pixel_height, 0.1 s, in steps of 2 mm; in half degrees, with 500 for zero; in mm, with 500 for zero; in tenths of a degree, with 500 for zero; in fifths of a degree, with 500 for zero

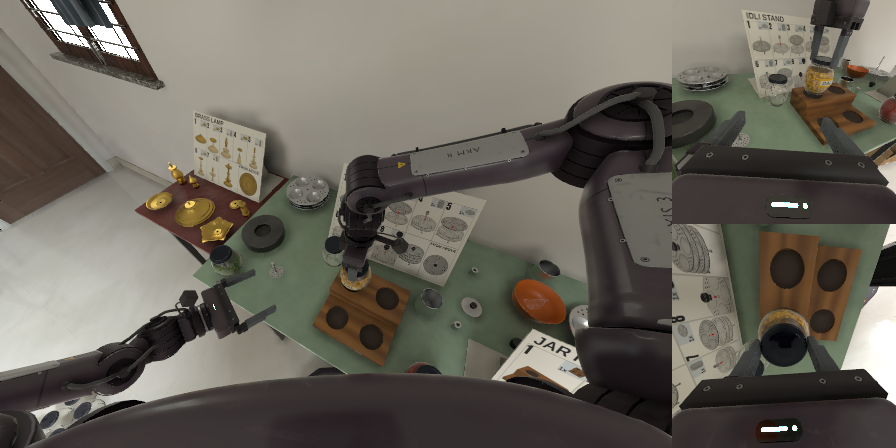R 54 529 282, 1 100 0, -33 0 -94, 65. L -194 560 222, 77 27 58, 61 0 -80, 110. Base. Head -3 52. Camera 1485, 0 78 62, 100 0 0

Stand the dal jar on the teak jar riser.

R354265474500502500490 L259290463 B500500500
